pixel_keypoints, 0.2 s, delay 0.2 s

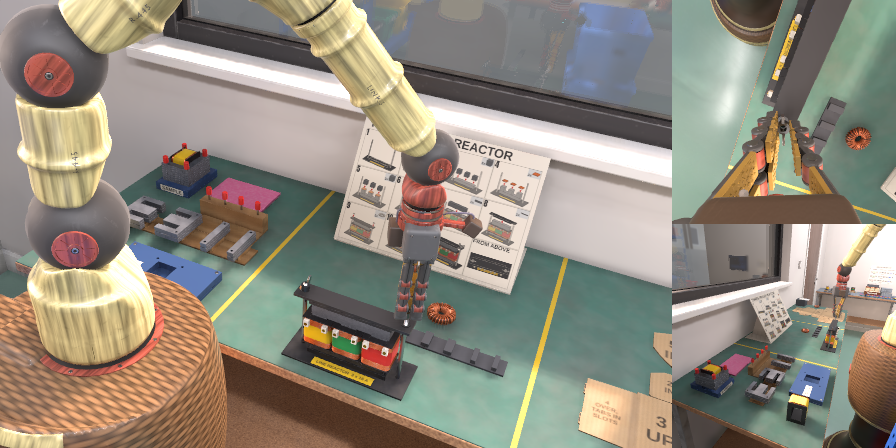R 121 135 1069, -5 83 55, 2 -55 83, 13. Base. Camera 878, 6 -83 -56

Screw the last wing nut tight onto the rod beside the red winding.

R579534500570627506570615495 B500500500
